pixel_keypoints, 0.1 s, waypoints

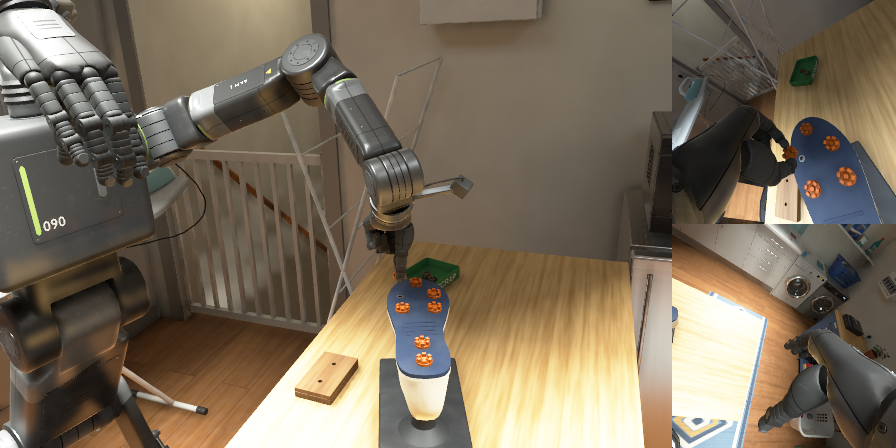R -222 -60 540, 6 93 35, 78 17 -60, 96, tips 15 -12 123, 21 106 124, 4 106 125, -13 107 122, -28 104 102. L 107 78 982, 6 93 35, 0 35 -94, 7, tips 15 -32 124, 15 -63 125, 7 -45 63, -10 -43 56, -22 -42 50. Base. Camera 1480, -6 -93 -35

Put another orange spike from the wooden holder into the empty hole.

R235201500232394500299414501t500500500 L560494511563595514562588507t501489497i502511497m500500500r500501500l501501501 B500500500
